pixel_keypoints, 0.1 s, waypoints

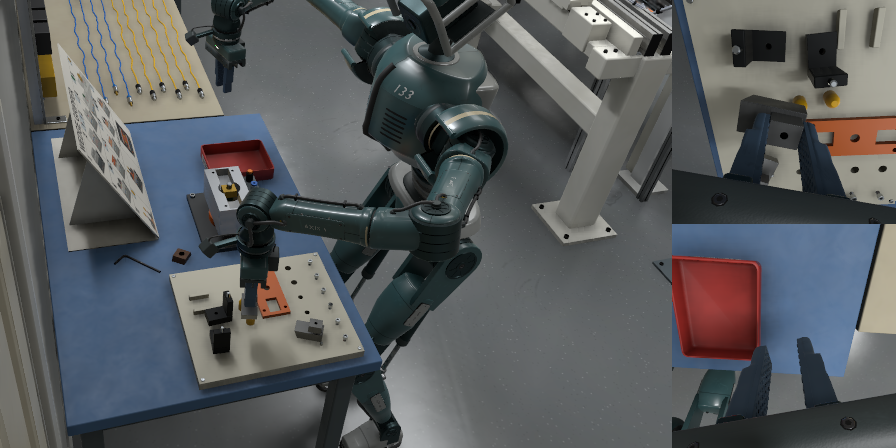R -277 -344 1871, -14 75 64, -60 -58 55, 24. L -162 132 1434, -14 75 65, -8 -66 75, 26. Base. Camera 1155, 13 -75 -65

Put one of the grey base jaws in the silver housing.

R390225500 L411467536408532527408542541 B500500500
